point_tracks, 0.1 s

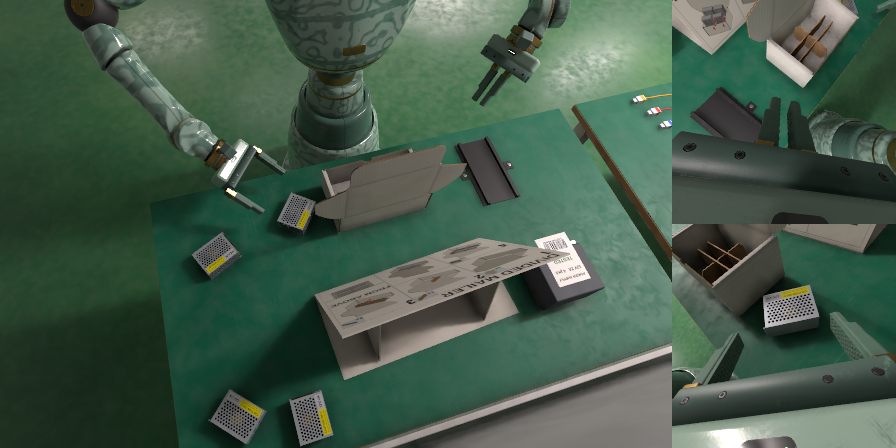R -156 -80 989, 77 53 37, -37 83 -42, 104. L 323 -280 944, -49 75 45, -71 -64 28, 10. Base. Camera 1737, 3 -43 -90
0: (223.9, 158.6, 0.945)
1: (279.5, 168.0, 1.015)
2: (256.3, 210.3, 0.963)
10: (517.0, 47.1, 0.890)
11: (474.6, 93.6, 0.948)
12: (485.7, 101.2, 0.940)
base: (0.000, 0.000, 0.000)

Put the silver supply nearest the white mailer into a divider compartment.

0: (224.5, 159.1, 0.946)
1: (280.1, 168.5, 1.017)
2: (256.8, 210.8, 0.964)
10: (516.9, 47.2, 0.890)
11: (474.5, 93.7, 0.949)
12: (485.5, 101.3, 0.940)
